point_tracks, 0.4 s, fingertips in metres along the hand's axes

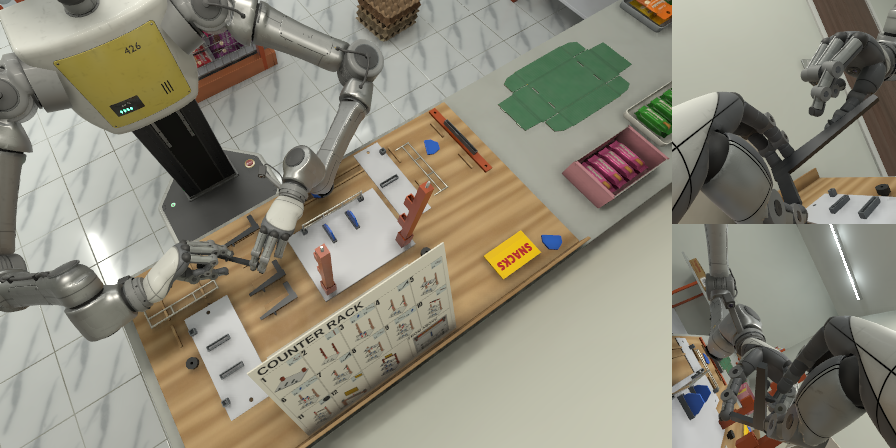R -231 79 740, 80 8 59, 36 -86 -36, 14, tips 15 29 135, 16 71 136, 7 48 80, -11 44 72. L -163 79 784, -35 88 33, 2 -34 94, 45, tips 13 -17 134, 25 -79 135, 7 -78 135, -11 -47 60. Base. Camera 1701, -2 -38 -92
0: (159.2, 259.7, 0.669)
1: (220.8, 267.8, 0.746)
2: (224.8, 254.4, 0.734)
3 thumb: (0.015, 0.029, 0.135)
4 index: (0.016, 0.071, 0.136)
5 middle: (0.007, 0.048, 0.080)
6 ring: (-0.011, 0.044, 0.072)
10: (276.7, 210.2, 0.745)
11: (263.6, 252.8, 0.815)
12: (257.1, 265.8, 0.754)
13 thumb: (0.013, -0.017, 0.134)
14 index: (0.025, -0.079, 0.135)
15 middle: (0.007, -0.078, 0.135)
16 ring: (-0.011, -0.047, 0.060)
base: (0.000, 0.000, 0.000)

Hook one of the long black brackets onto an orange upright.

0: (162.8, 259.7, 0.674)
1: (223.8, 267.4, 0.750)
2: (227.7, 253.9, 0.738)
5 middle: (0.006, 0.047, 0.081)
6 ring: (-0.011, 0.044, 0.071)
10: (276.5, 210.0, 0.745)
11: (262.7, 254.1, 0.808)
12: (257.7, 264.1, 0.760)
13 thumb: (0.014, -0.039, 0.130)
14 index: (0.024, -0.069, 0.133)
15 middle: (0.006, -0.067, 0.132)
16 ring: (-0.011, -0.046, 0.060)
